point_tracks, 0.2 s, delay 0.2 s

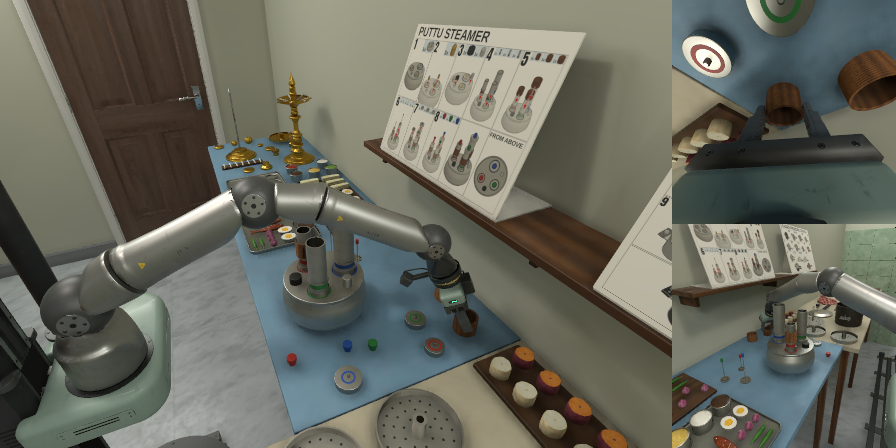R 298 215 837, 45 79 42, 15 -53 84, 52. Base. Camera 1510, -4 -85 -52
0: (446.9, 278.1, 0.786)
1: (466.0, 327.6, 0.807)
2: (461.3, 304.6, 0.867)
base: (0.000, 0.000, 0.000)

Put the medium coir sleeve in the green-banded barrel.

0: (446.8, 272.3, 0.779)
1: (466.0, 321.8, 0.800)
2: (461.5, 300.2, 0.857)
